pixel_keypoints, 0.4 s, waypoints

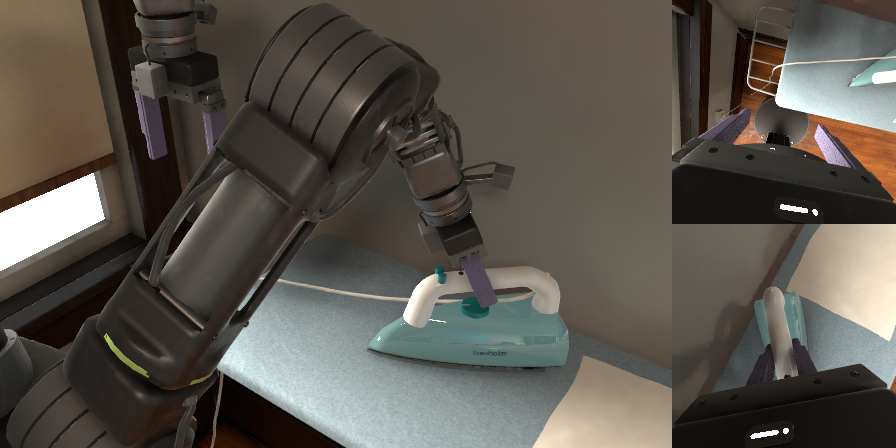R 208 91 859, 42 75 50, 6 53 -85, 29. L -198 -86 806, 0 85 53, 81 31 -50, 110. Camera 1525, 0 -85 -53

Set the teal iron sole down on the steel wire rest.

R618493495643582481647595510 L339271500386422500320385500
